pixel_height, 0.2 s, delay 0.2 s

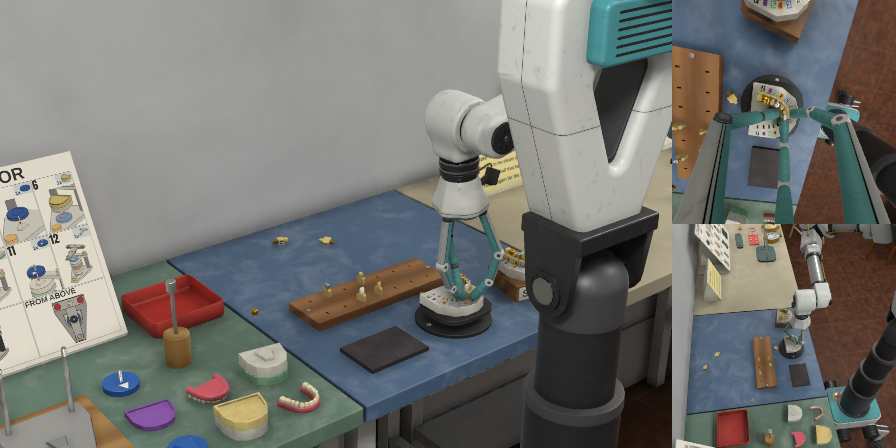R 192 810 1503, 7 100 4, 29 1 -96, 9, tips 0 -14 199, 12 8 200, -3 3 199. Base. Camera 869, 0 42 91, 100 1 0

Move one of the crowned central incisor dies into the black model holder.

R463291059500500500512t500493500i506503500m492505500 B500500500
